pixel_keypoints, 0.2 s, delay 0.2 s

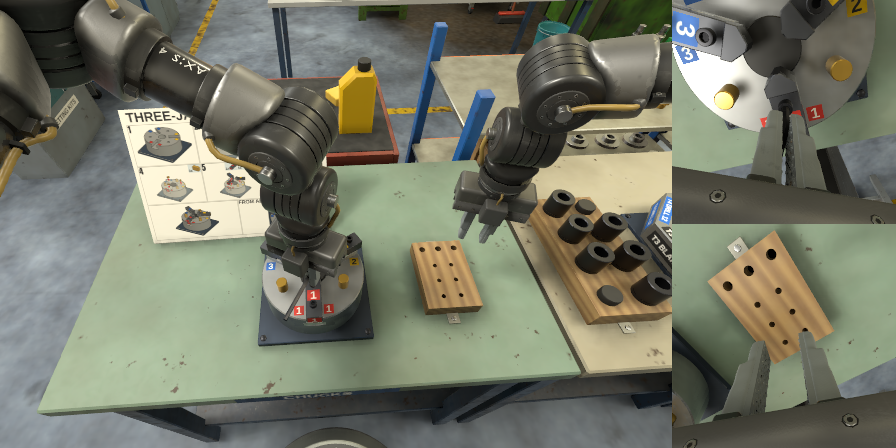R 248 16 594, 0 62 78, 96 22 -18, 26. L -44 89 557, 0 62 79, 91 33 -25, 5. Base. Camera 647, 0 -62 -78

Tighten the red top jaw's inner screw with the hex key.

R661442501 L469509490478577492468571489 B500500500
